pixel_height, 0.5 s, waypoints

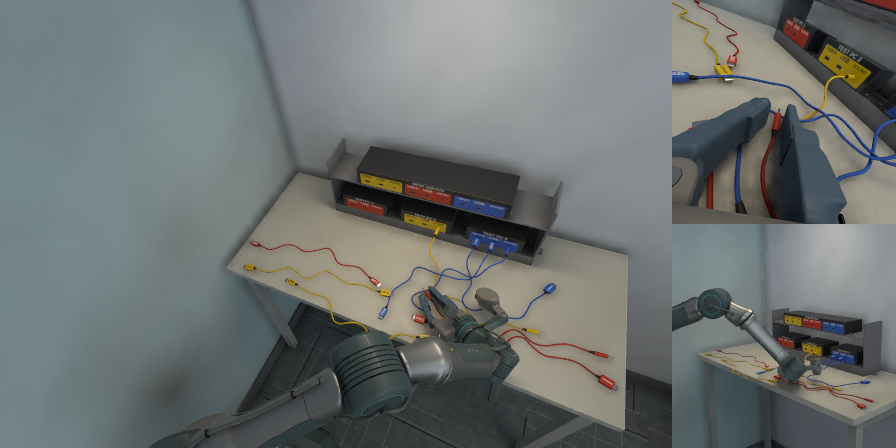R 144 924 482, -40 31 86, 89 -9 44, 19. Base. Camera 945, -10 77 63, 99 13 0

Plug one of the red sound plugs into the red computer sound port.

R428292016501501501481 B500500500
